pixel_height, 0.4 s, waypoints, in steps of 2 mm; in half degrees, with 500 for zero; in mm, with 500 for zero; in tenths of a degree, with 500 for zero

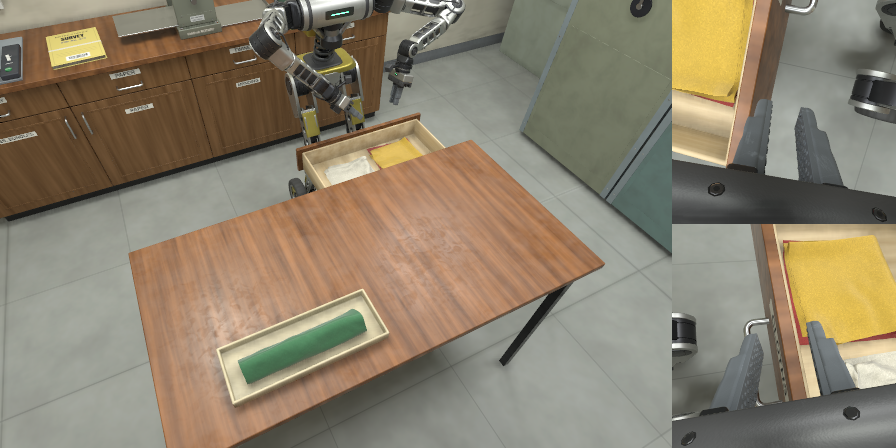R 90 1007 1434, 71 70 8, 40 -31 -86, 36. L 250 1014 1544, -20 93 -31, -42 21 88, 20. Base. Camera 1845, 0 76 65, 100 -1 0

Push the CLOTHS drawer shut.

R356114419 L393101413499500500500 B501500500
